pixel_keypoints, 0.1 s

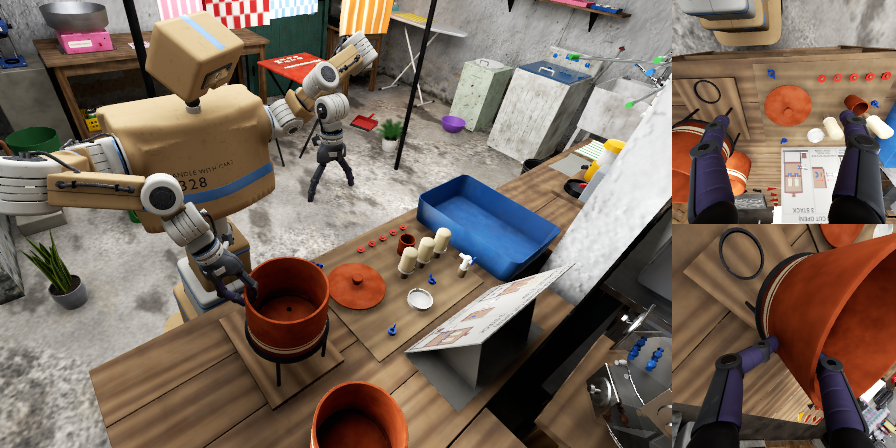R -203 174 821, 36 74 58, 93 -23 -29, 2, tips 0 -13 147, 0 5 145. L -13 -100 1039, -1 81 58, 78 -36 52, 126, tips 0 74 146, 0 -74 147. Base. Camera 907, 9 -75 -65

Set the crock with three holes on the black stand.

R388559503408613503414612507t500508497i500490495 L495390501t500500500i500500500 B500500500
